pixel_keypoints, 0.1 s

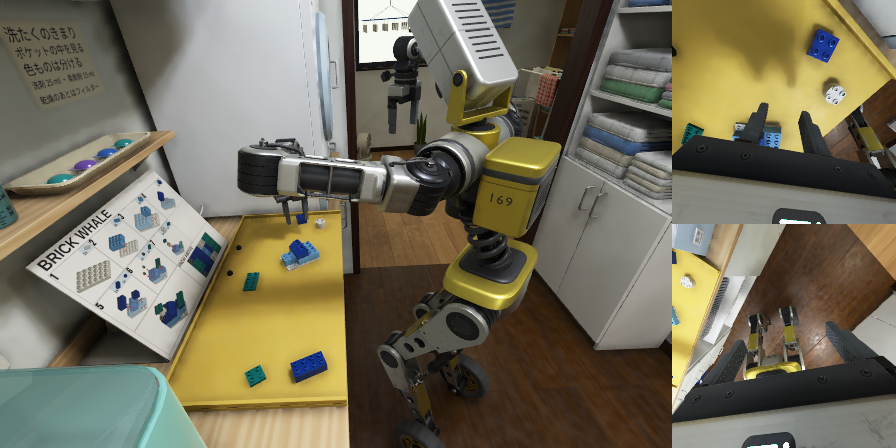R 210 -311 990, 6 84 53, 67 -43 61, 110. L -117 -20 954, 7 85 53, 92 -26 30, 44. Base. Camera 571, -6 -84 -53

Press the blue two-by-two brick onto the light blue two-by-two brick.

R568289500 L457424555473474550451481553 B500500500
